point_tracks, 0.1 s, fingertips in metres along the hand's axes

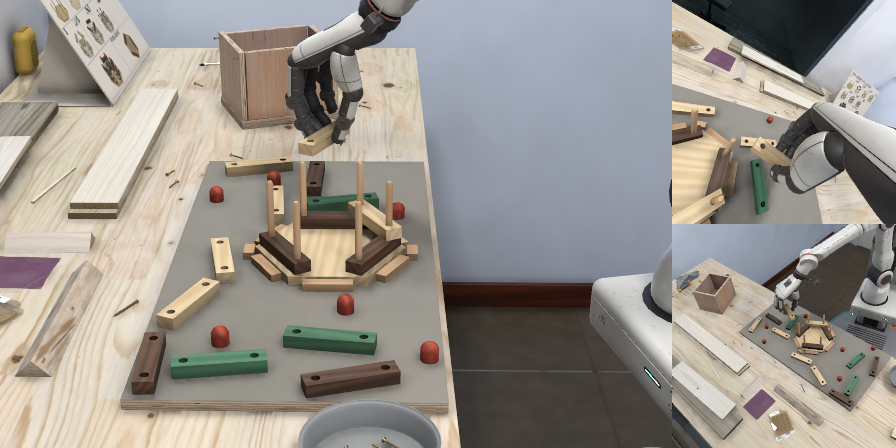R -18 -146 1730, 0 91 42, -90 -18 40, 22, tips 22 43 177, 30 87 178, 6 86 178, -18 84 173, -39 84 155. Base. Camera 736, -1 -91 -42
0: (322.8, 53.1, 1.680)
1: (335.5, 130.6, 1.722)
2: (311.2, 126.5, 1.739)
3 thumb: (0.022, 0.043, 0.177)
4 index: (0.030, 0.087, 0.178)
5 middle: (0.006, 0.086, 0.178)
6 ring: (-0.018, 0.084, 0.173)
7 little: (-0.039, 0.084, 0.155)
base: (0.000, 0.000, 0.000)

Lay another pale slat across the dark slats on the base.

0: (308.4, 47.6, 1.630)
1: (317.2, 126.8, 1.675)
2: (301.3, 124.0, 1.686)
3 thumb: (0.022, 0.048, 0.176)
4 index: (0.030, 0.083, 0.178)
5 middle: (0.006, 0.085, 0.178)
6 ring: (-0.017, 0.083, 0.173)
